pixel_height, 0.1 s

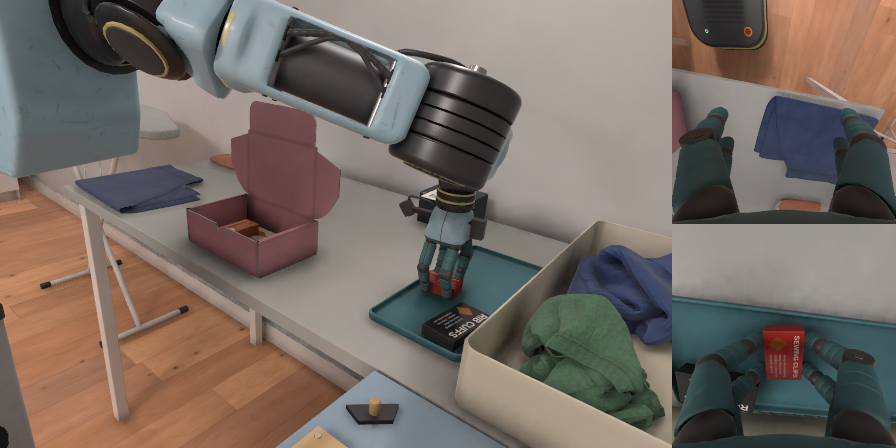R 197 378 697, -1 100 0, 56 1 83, 35, tips 19 -25 131, 19 25 131, -19 25 131, -19 -26 131. L -487 238 999, 0 100 2, -86 -1 52, 112, tips 19 66 131, 19 -67 131, -19 -67 131, -19 66 131. Base. Camera 404, 2 38 93, 100 -5 0

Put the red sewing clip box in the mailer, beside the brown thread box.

R437248085500494500485t500508498i500488497m500488497r500513496 L102140166t500500500i500500500m500500500r500500500 B500500500
